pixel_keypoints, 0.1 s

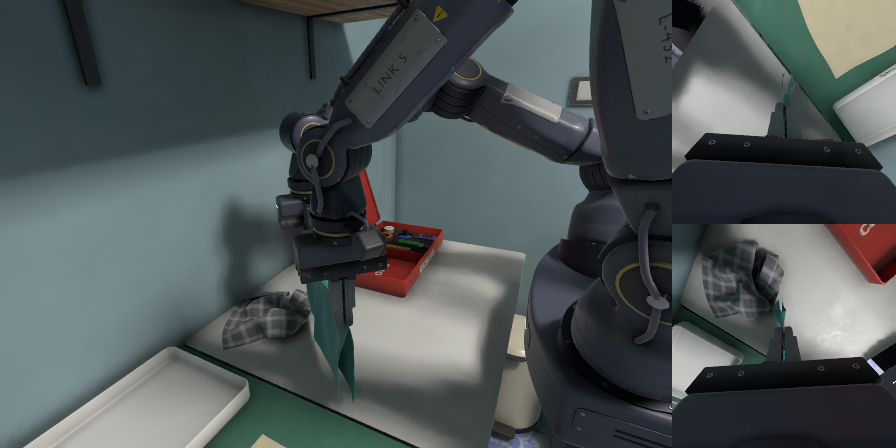R -41 62 677, 5 93 36, 96 -14 23, 2. L 9 126 505, 5 93 36, -96 14 -23, 2. Base. Camera 451, -4 -93 -36

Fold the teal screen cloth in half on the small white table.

R485471522484562522493561520 L519536531516652530527648528 B500500500
